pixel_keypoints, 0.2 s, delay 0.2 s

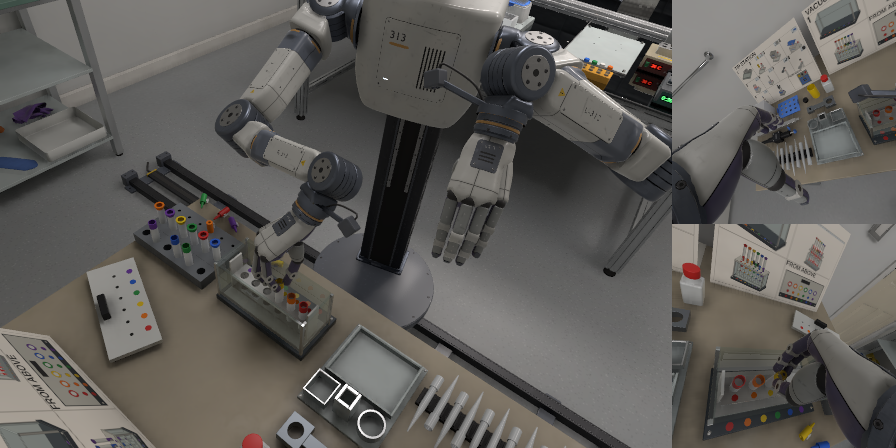R -102 105 841, -6 79 61, -91 21 -35, 7, tips 15 35 124, 24 56 125, 6 58 125, -10 43 55, -22 41 51. L 168 1 676, -9 70 71, 37 -63 68, 96, tips 15 12 123, 21 -106 124, 4 -106 125, -13 -107 122, -28 -104 102. Camera 1593, 9 -70 -71

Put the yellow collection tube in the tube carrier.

R442515510449587507438592510t501511497i499495498m500494498r500499500l501499501 L637402500
